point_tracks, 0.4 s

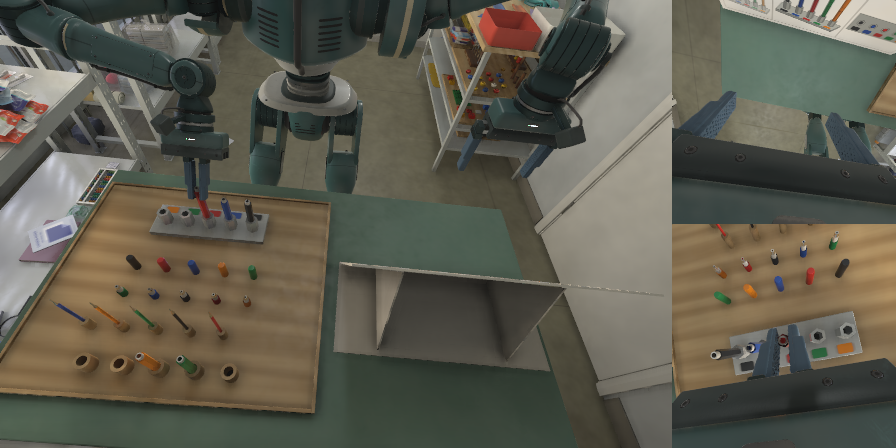R -276 -62 628, -11 94 33, -99 -10 -5, 12. L 293 -106 580, -9 59 80, -99 -10 -3, 110. Base. Camera 1420, 9 -59 -80
0: (194.7, 129.9, 0.588)
1: (205.1, 192.9, 0.628)
2: (188.9, 191.3, 0.627)
10: (532.4, 107.7, 0.483)
11: (459.3, 161.4, 0.578)
12: (528.3, 169.1, 0.582)
base: (0.000, 0.000, 0.000)

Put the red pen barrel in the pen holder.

0: (196.2, 134.5, 0.597)
1: (203.4, 196.1, 0.637)
2: (193.4, 195.1, 0.636)
